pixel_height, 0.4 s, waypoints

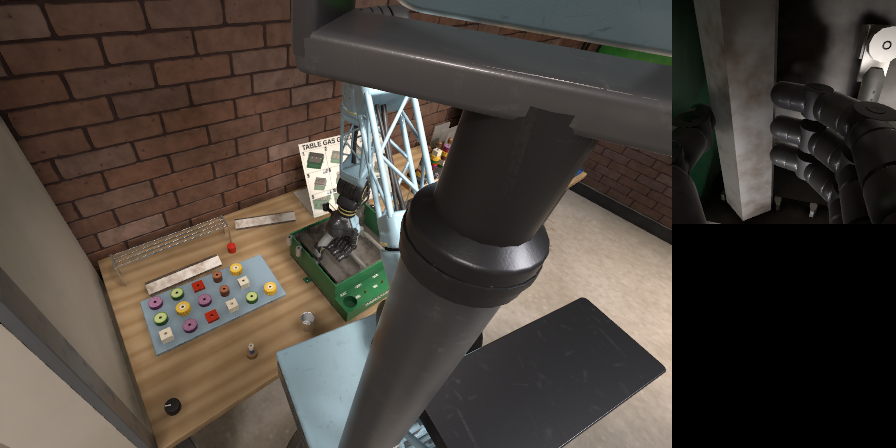R 70 872 792, -13 99 -9, 79 16 59, 49, tips 0 -74 178, 30 -2 167, 0 -2 167, -30 -2 167. Base. Camera 947, 6 68 73, 100 -9 0

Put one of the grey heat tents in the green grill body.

R333253070500500500485t500523503i500493496m500493496r500493496 B500500500
